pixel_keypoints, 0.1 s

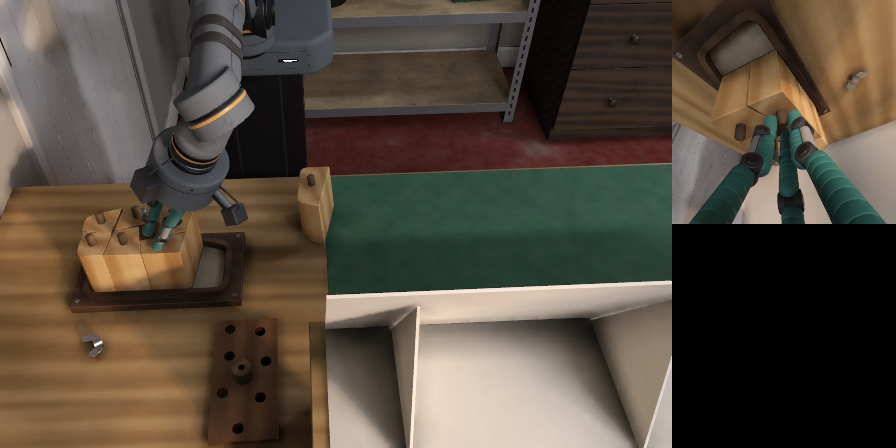R -267 15 1001, -42 52 74, 16 85 -51, 16. Base. Camera 1718, -1 -69 -73

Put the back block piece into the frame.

R342447501322494503323534498 B500500500
